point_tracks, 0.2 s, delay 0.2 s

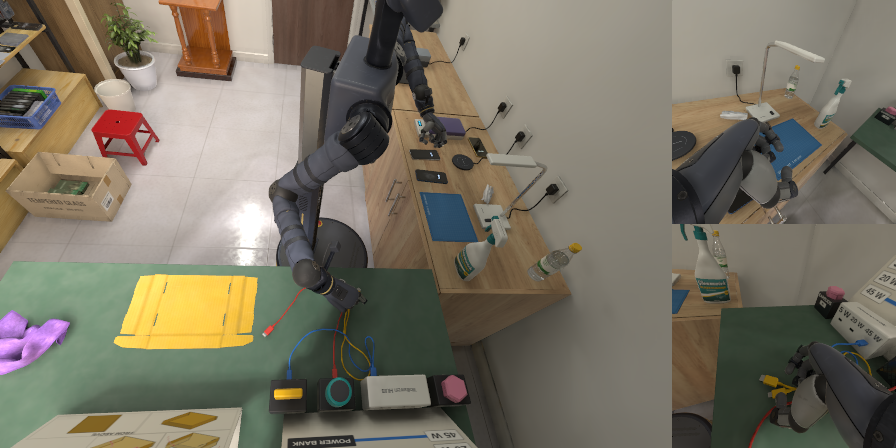R 46 213 939, 14 23 96, 82 51 -24, 17, tips 17 25 107, 17 70 108, 6 43 74, -10 40 66, -22 39 60. L 379 -312 1216, -34 94 7, -93 -35 10, 13, tips 18 -27 106, 17 -67 108, 6 -44 74, -10 -40 66, -21 -39 60. Base. Camera 917, 13 -57 -81
0: (345.4, 290.7, 0.823)
1: (344.7, 287.7, 0.943)
2: (354.5, 294.4, 0.934)
3: (0.017, 0.025, 0.107)
4: (0.017, 0.070, 0.108)
5: (0.006, 0.043, 0.074)
6: (-0.010, 0.040, 0.066)
7: (-0.022, 0.039, 0.060)
10: (439.4, 117.6, 1.207)
11: (424.6, 144.8, 1.218)
12: (432.5, 147.4, 1.214)
13: (0.018, -0.027, 0.106)
14: (0.017, -0.067, 0.108)
15: (0.006, -0.044, 0.074)
16: (-0.010, -0.040, 0.066)
17: (-0.021, -0.039, 0.060)
base: (0.000, 0.000, 0.000)

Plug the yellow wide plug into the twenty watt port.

0: (352.4, 292.4, 0.860)
1: (349.8, 289.0, 0.980)
2: (359.6, 295.0, 0.972)
3: (0.017, 0.024, 0.107)
4: (0.017, 0.069, 0.108)
5: (0.006, 0.044, 0.074)
6: (-0.010, 0.040, 0.067)
7: (-0.021, 0.039, 0.060)
10: (439.5, 117.6, 1.207)
11: (424.6, 144.8, 1.218)
12: (432.5, 147.4, 1.214)
13: (0.017, -0.027, 0.106)
14: (0.017, -0.067, 0.107)
15: (0.006, -0.044, 0.075)
16: (-0.010, -0.041, 0.065)
17: (-0.021, -0.039, 0.059)
